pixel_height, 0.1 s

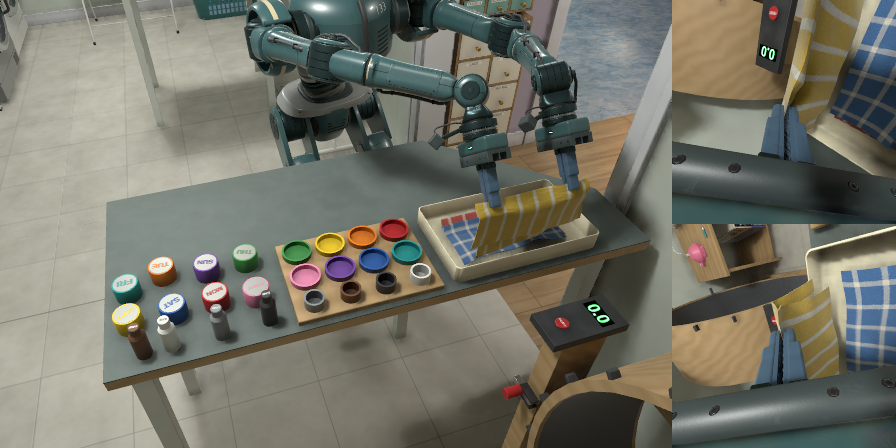R 281 656 784, 18 76 -62, -23 65 73, 2. L 447 660 836, 19 77 -61, -22 64 74, 3. Base. Camera 822, -2 67 74, 100 2 0

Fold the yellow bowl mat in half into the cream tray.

R492200166500500500498 L570183163500500500498 B500500500
